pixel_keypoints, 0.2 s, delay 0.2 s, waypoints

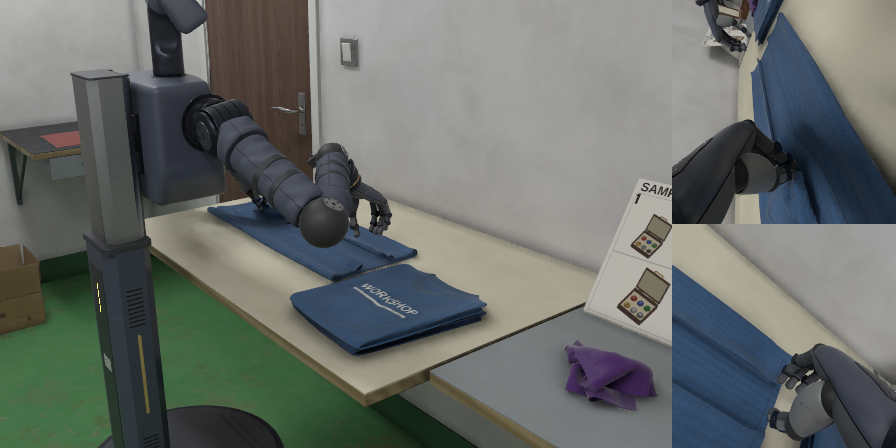R 71 14 1805, 2 95 31, 81 -20 55, 33, tips 15 23 124, 21 70 125, 4 71 125, -13 71 122, -28 73 109. L -218 -56 2145, 31 75 58, -73 -21 65, 0, tips 16 -43 125, 24 -53 127, 4 -44 124, -13 -47 121, -28 -49 110. Base. Camera 1489, -2 -95 -32

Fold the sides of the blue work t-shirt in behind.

R528436500519511499538504501t500500500i500500500m500501500r500500500l500500500 L406423498420470501426472498t502478491i496514495m500502499r500499500l500500500 B500500500
